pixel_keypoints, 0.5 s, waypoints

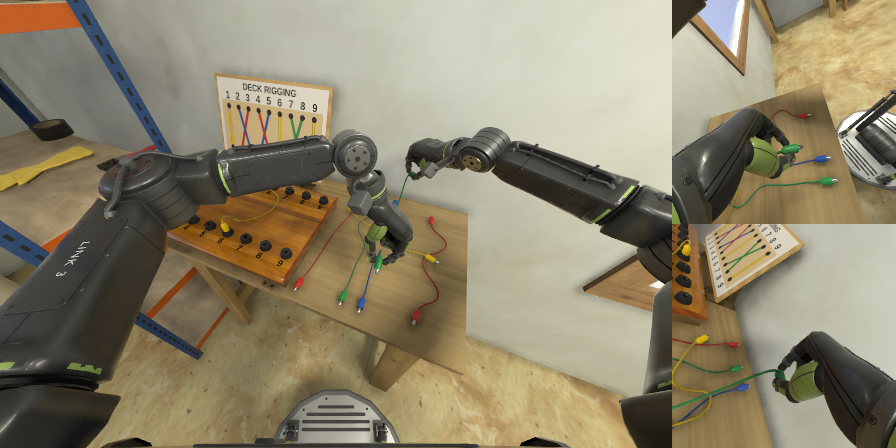R 218 -147 639, -2 38 92, -44 -83 33, 4, tips 15 33 124, 16 59 125, 7 45 63, -10 42 56, -22 42 51. L 90 71 462, -19 78 60, -98 -20 -5, 3, tips 16 -35 124, 16 -61 124, 7 -45 63, -10 -43 56, -22 -42 51. Base. Head 0 46. Camera 526, 0 -69 -72

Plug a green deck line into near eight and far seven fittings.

R577376534554425519553418517t501510497i501490497m500500500r500500500l500500500 L538479495516527550524527555t501492498i501508498m500500500r500500500l500500500 B500500500
